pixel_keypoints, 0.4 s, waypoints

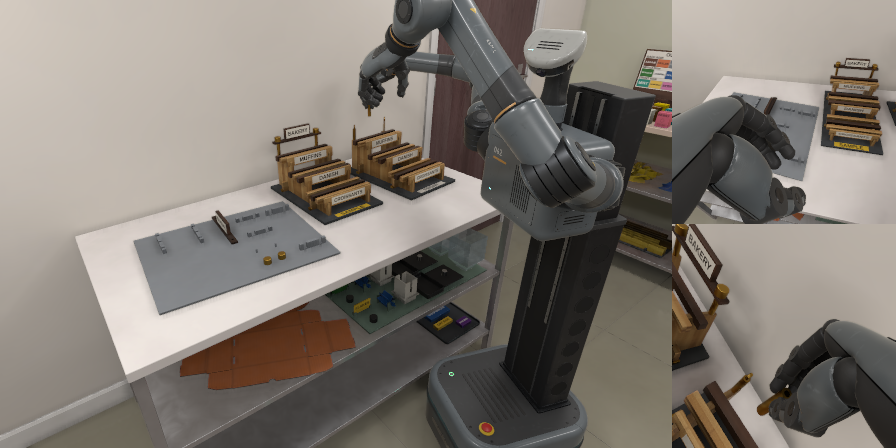R 138 -485 1792, -2 87 50, -90 -24 37, 3, tips 15 37 123, 24 57 125, 6 56 125, -13 52 121. L 115 -284 939, 32 53 79, 90 9 -43, 29, tips 17 -24 123, 26 -70 125, 6 -70 124, -15 -70 121. Base. Camera 728, -3 -88 -48

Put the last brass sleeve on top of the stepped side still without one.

R547267543546311543544311541t502507498i500497499m500497499r500500500 L538230500561300502543302499t500500500i500501500r500500500 B500500500
